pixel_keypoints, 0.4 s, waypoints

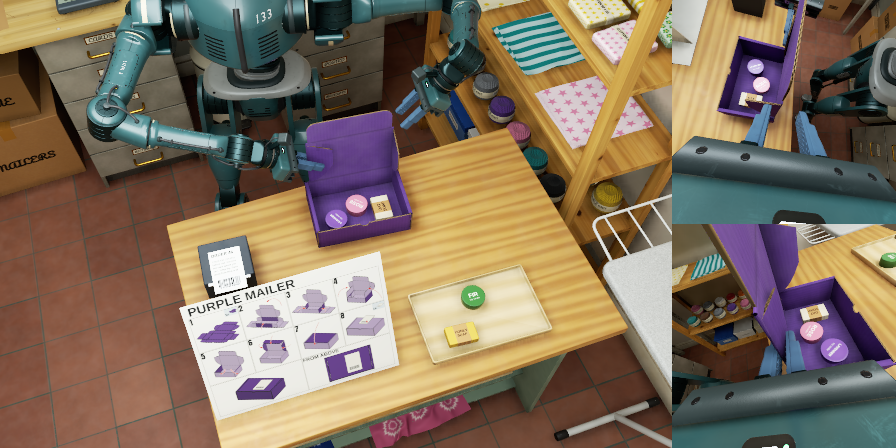R -44 -147 1785, 87 12 48, 18 82 -54, 7. L 161 -253 1717, -59 53 60, -20 -82 53, 36. Base. Camera 2442, -3 -54 -84

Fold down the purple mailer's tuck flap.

R437398500480405499482415501 L568246478547290491553315491 B500500500
